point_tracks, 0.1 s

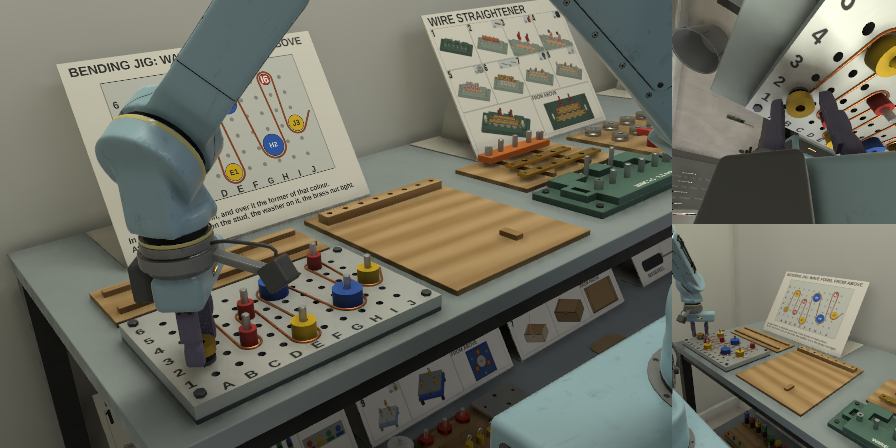R -130 117 609, 7 93 37, 4 -37 93, 35. Camera 368, -6 -93 -37
0: (174.3, 229.5, 0.564)
1: (187.5, 366.3, 0.583)
2: (202.1, 333.2, 0.634)

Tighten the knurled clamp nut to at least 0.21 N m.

0: (183.4, 227.9, 0.566)
1: (210.4, 362.0, 0.587)
2: (197.2, 333.5, 0.635)
